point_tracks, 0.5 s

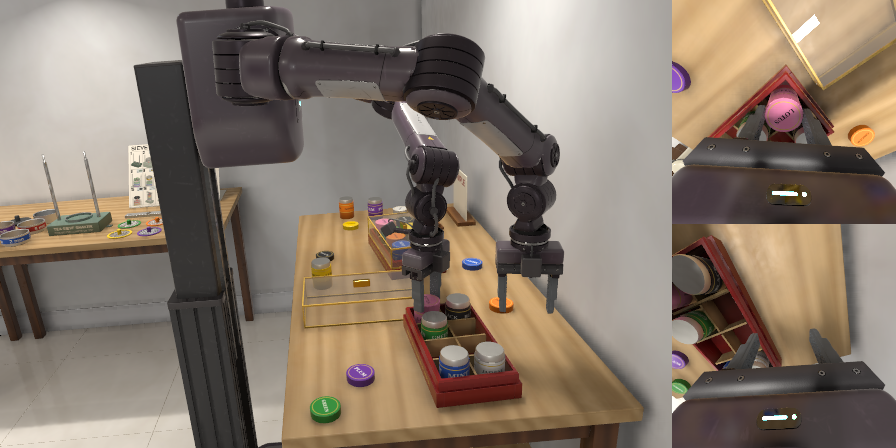R 354 150 994, 7 94 33, 98 0 -22, 72. L 190 158 1111, 7 94 34, 65 -30 70, 53. Base. Camera 613, -7 -94 -33
0: (528.1, 244.1, 0.954)
1: (499.2, 303.0, 1.004)
2: (551.5, 304.6, 0.984)
10: (425.4, 245.4, 1.071)
11: (435.2, 292.0, 1.136)
12: (416.6, 305.8, 1.085)
base: (0.000, 0.000, 0.000)

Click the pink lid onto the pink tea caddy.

0: (527.8, 243.8, 0.954)
1: (499.0, 302.8, 1.004)
2: (551.2, 304.4, 0.984)
10: (425.2, 249.1, 1.074)
11: (433.8, 296.3, 1.136)
12: (417.8, 308.4, 1.092)
